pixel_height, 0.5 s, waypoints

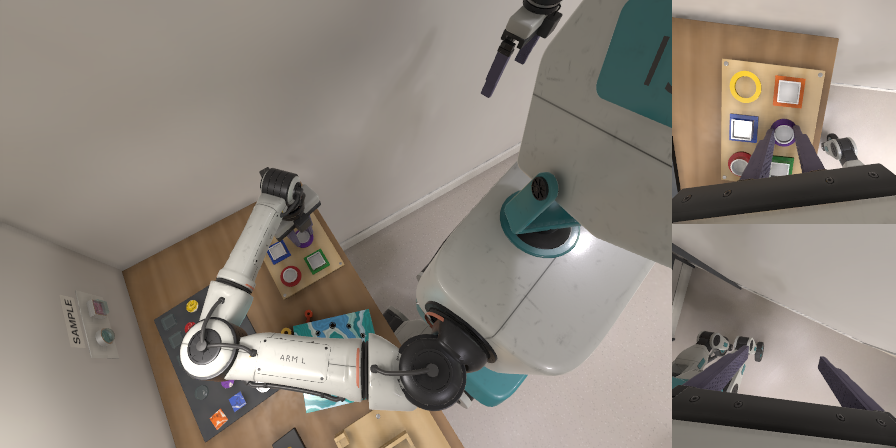R 360 612 634, 0 100 0, 70 0 71, 128. L -140 807 312, 0 100 0, 71 0 70, 35. Base. Camera 835, -6 92 39, 100 6 0

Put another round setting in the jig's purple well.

L301235028500500500511 B500500500
